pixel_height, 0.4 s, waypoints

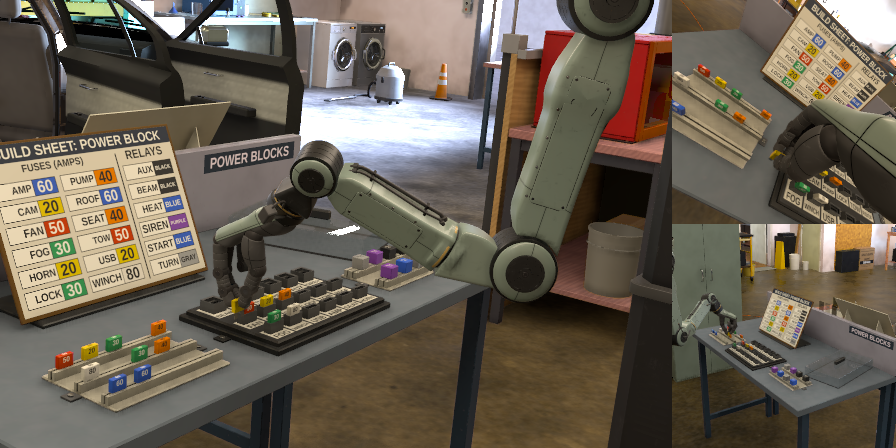R -118 517 1463, 0 100 0, -81 0 59, 2, tips 19 45 148, 29 66 150, 7 66 149, -13 49 71. Base. Camera 613, 2 25 97, 100 -8 0

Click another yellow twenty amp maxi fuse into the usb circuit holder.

R277283096500501500498t504530487i497482492m499485492r500501497 B500500500
